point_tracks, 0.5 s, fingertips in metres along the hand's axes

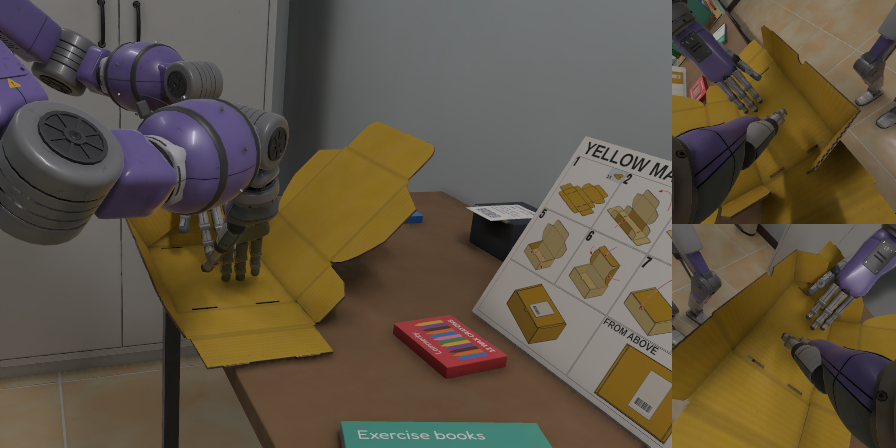R -113 94 940, 18 98 3, -33 3 94, 30, tips 55 104 74, 27 144 97, 4 154 102, -17 145 98. L -221 -6 1159, -13 72 68, -38 -68 63, 29, tips 56 -104 74, 26 -141 101, 4 -155 100, -17 -142 102. Base. Camera 1172, 8 -95 -31
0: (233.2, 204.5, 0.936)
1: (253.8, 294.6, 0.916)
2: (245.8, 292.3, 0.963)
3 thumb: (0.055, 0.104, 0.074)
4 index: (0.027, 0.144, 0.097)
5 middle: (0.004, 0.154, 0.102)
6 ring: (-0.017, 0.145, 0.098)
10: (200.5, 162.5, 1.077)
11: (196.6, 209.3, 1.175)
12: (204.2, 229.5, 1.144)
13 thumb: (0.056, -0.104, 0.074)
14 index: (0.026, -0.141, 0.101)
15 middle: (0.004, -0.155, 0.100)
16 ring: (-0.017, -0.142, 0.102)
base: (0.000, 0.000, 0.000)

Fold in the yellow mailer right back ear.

0: (233.0, 204.0, 0.943)
1: (252.8, 292.5, 0.920)
2: (246.4, 292.8, 0.957)
3 thumb: (0.056, 0.104, 0.075)
5 middle: (0.008, 0.134, 0.119)
10: (193.8, 176.8, 1.104)
11: (190.9, 223.6, 1.199)
12: (196.7, 239.5, 1.174)
14 index: (0.026, -0.143, 0.097)
15 middle: (0.005, -0.155, 0.100)
16 ring: (-0.018, -0.145, 0.098)
